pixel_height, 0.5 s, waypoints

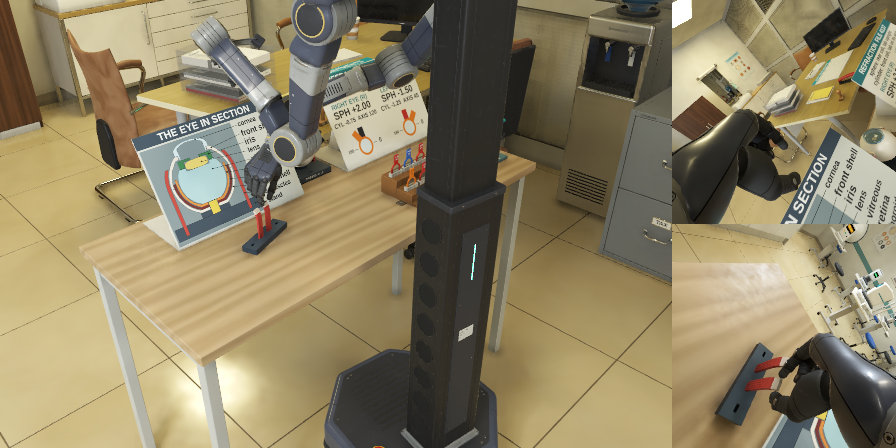R -199 783 1403, -16 98 8, -45 0 -89, 11, tips 15 28 124, 15 64 125, 7 44 74, -10 41 66, -21 39 60. L -279 518 1591, -1 93 37, 3 37 -93, 21, tips 15 -22 125, 16 -72 126, 6 -43 74, -10 -40 66, -21 -39 59. Base. Camera 891, -1 52 85, 100 2 0

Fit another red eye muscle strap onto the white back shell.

R265202096500500500501t500501500i500502501m499500500r500500500l500501500 L232074373500500500501t500501500i500500500m500500500r500500500l500500500 B500500500
